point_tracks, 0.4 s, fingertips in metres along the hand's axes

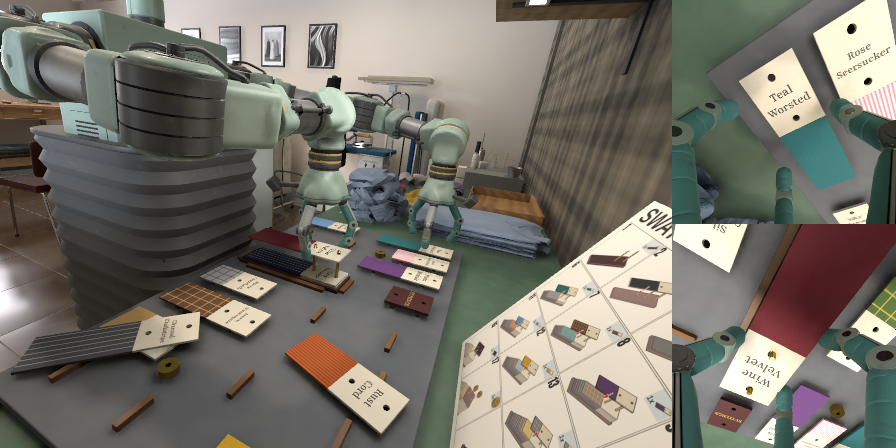R -34 39 618, -8 94 33, 43 -27 86, 74, tips 0 -48 146, 38 22 146, -38 22 146. L 237 31 795, -8 94 33, -44 27 -86, 92, tips 0 55 147, 47 -27 146, -47 -27 147. Base. Camera 330, 8 -94 -34
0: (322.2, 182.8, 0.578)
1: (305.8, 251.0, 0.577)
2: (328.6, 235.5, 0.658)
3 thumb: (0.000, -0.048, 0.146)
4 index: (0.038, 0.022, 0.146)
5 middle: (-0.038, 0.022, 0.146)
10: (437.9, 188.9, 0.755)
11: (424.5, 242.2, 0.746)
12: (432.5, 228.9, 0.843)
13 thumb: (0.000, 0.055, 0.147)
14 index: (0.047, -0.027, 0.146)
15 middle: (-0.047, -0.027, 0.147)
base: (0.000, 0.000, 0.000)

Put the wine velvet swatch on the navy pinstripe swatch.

0: (321.9, 185.3, 0.580)
1: (307.6, 251.9, 0.586)
2: (326.8, 238.7, 0.654)
3 thumb: (0.000, -0.040, 0.146)
4 index: (0.037, 0.017, 0.146)
5 middle: (-0.037, 0.019, 0.146)
10: (438.0, 188.9, 0.754)
11: (424.5, 242.3, 0.746)
12: (432.6, 228.9, 0.843)
13 thumb: (0.000, 0.056, 0.147)
14 index: (0.047, -0.028, 0.146)
15 middle: (-0.047, -0.028, 0.147)
